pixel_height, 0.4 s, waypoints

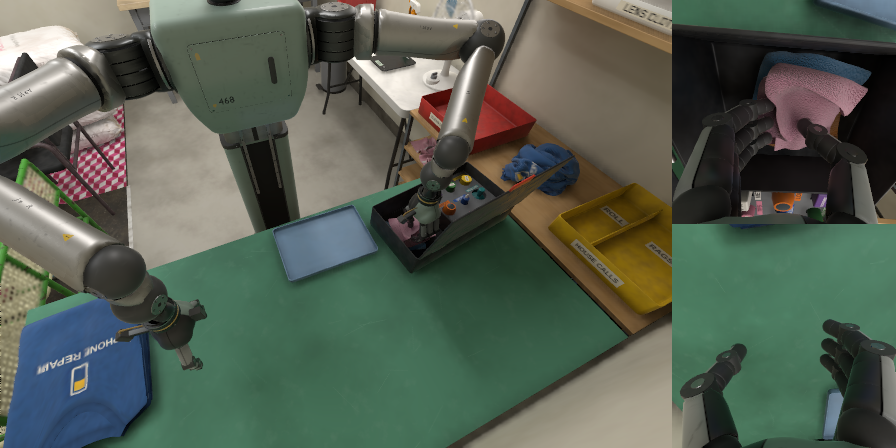R -311 692 190, 0 100 0, -36 -1 93, 88, tips 0 -54 145, 23 51 147, 0 52 147, -23 52 147. L 248 762 539, 0 100 1, -50 -1 86, 26, tips 0 24 145, 23 -20 146, 0 -19 146, -23 -21 146. Base. Camera 820, 0 81 59, 100 0 0

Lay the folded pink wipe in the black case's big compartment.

R193339129t500500500i500500500m500500500r500500500 L415229058500500500489t500494500i500508500m500506500r500506500 B500500500
